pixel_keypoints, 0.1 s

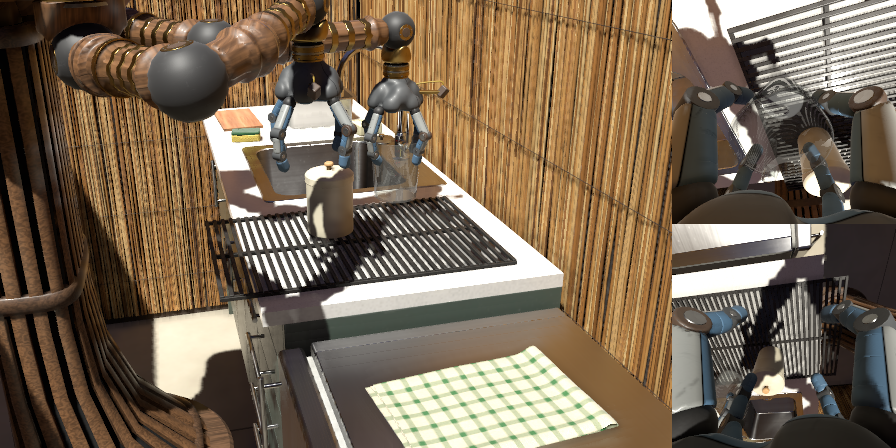R -48 -139 1443, 2 93 38, -78 -22 58, 139, tips 0 -79 179, 79 0 179, 0 79 179, -79 0 179. L 139 -169 1751, 1 93 38, 71 26 -65, 108, tips 0 65 179, 69 0 179, 0 -63 179, -58 0 179. Camera 841, -2 -93 -38

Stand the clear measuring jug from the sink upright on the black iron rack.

R473301500508403499444382501t500500500i500500500m500500500r500500500 L571332487589414489552401484t500489498i486500498m499516497r514500496
